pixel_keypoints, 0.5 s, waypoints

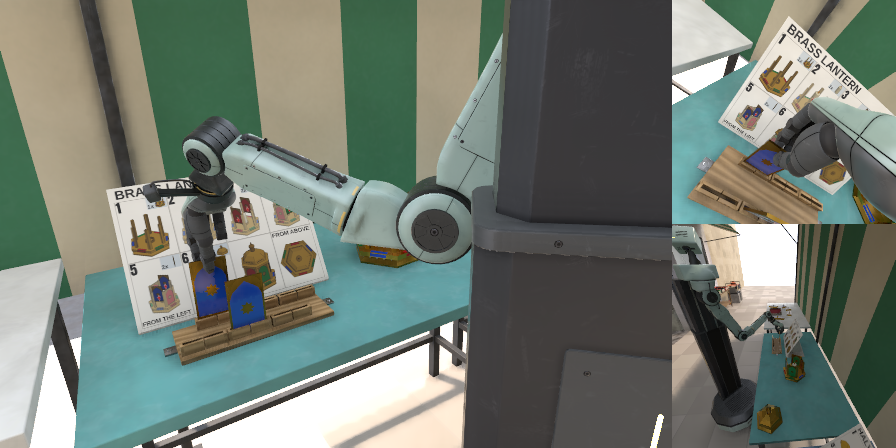R -243 71 806, 6 94 33, -47 -27 84, 0, tips 20 46 148, 30 64 149, 9 64 150, -13 49 73. Base. Camera 1240, -6 -94 -33

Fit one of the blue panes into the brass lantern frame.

R392391524400485523399481523t501511497i499496499m499494497r500502495 B500500500
